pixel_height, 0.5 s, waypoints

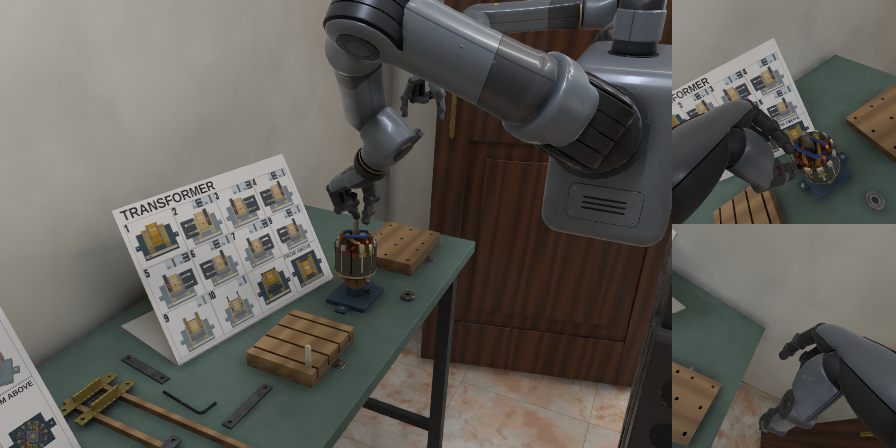R 210 388 1471, 0 100 0, -81 0 59, 50, tips 16 1 124, 28 91 126, 6 44 75, -13 40 66. L 43 490 1090, 15 98 16, 81 -3 -59, 3, tips 16 -32 123, 25 -59 125, 6 -45 65, -13 -42 57. Base. Camera 704, 0 42 91, 100 0 0

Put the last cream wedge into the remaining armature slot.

R422112317500500500499t500500500i500500500m500500500r500500500 L343235208490414510510t501506500i501492500m500500509r500502508 B500500500
